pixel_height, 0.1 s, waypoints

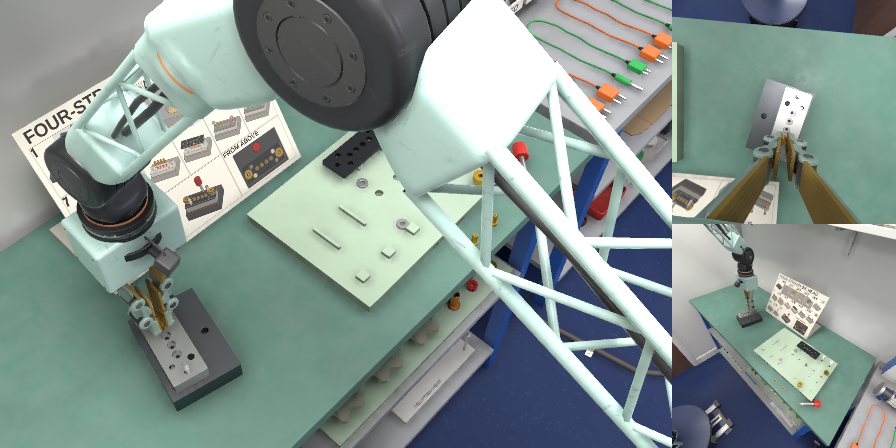R -257 949 564, 0 100 0, -72 0 -69, 8. Camera 1041, 0 79 61, 100 0 0

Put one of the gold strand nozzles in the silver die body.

R156316088500500500492
